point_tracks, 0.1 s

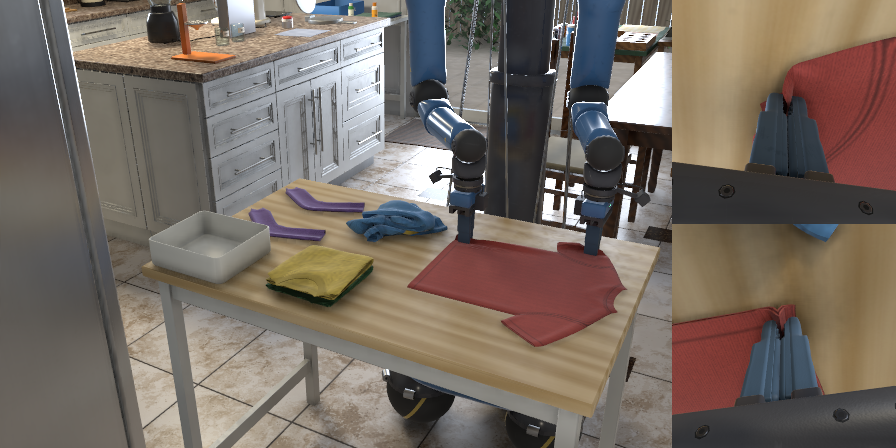R 304 30 1638, 3 91 41, 53 -36 77, 4. L 574 54 1561, 3 91 41, -53 36 -77, 5. Base. Camera 1505, -3 -91 -41
0: (466.6, 188.0, 1.589)
1: (462.4, 237.5, 1.628)
2: (466.3, 233.6, 1.647)
10: (597.6, 197.4, 1.511)
11: (589.5, 249.2, 1.551)
12: (592.2, 244.8, 1.570)
base: (0.000, 0.000, 0.000)

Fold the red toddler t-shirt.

0: (466.2, 189.3, 1.587)
1: (462.1, 238.7, 1.628)
2: (465.8, 235.0, 1.645)
10: (597.1, 199.0, 1.509)
11: (589.1, 250.6, 1.550)
12: (591.6, 246.6, 1.567)
